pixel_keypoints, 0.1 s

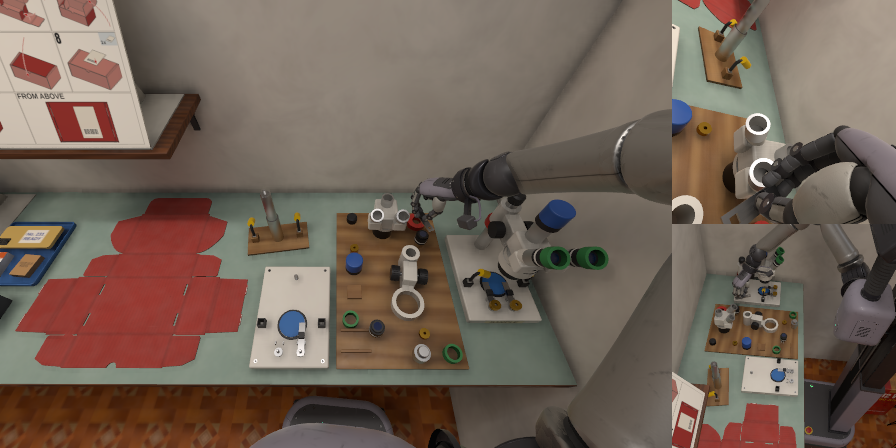R 191 -22 623, -3 60 80, -70 -58 41, 6, tips 15 30 104, 20 47 105, 4 50 105, -8 36 46. Base. Camera 683, 0 -59 -81

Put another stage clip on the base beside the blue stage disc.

R573457481564517485557509482t499511496i499495498m501494498r500500500 B500500500
